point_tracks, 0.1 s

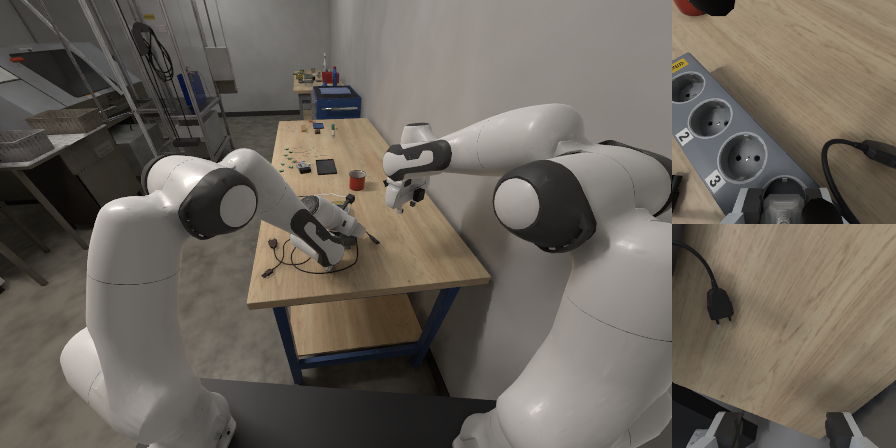R 256 -63 881, 5 82 57, 78 -39 49, 58. L 41 4 951, 43 20 88, 79 38 -48, 28. Camera 666, 0 -78 -63
0: (409.8, 174.6, 0.812)
1: (398.8, 209.6, 0.862)
2: (412.5, 201.8, 0.900)
10: (331.9, 217.2, 0.846)
11: (350.6, 226.4, 0.940)
12: (340.5, 221.6, 0.963)

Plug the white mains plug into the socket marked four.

0: (409.8, 174.6, 0.812)
1: (398.7, 209.6, 0.861)
2: (412.5, 201.8, 0.900)
10: (331.9, 216.8, 0.843)
11: (347.6, 224.4, 0.944)
12: (343.4, 222.4, 0.954)
